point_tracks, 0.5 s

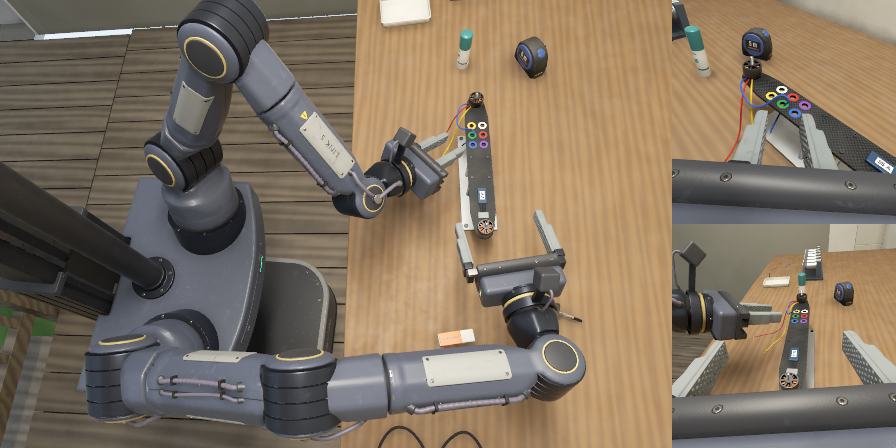R 251 3 761, -9 -80 59, 98 -16 -7, 110. L 207 -142 907, 76 -43 48, 63 68 -37, 30. Camera 913, -13 -38 -92
0: (523.0, 294.5, 0.690)
1: (456.1, 231.8, 0.766)
2: (541.8, 218.2, 0.756)
10: (402.5, 170.6, 0.849)
11: (458.3, 154.1, 0.897)
12: (438.7, 136.8, 0.916)

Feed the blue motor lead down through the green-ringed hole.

0: (523.1, 294.5, 0.690)
1: (456.2, 231.8, 0.766)
2: (541.9, 218.2, 0.756)
10: (397.4, 170.6, 0.838)
11: (452.6, 157.0, 0.892)
12: (433.0, 139.5, 0.911)
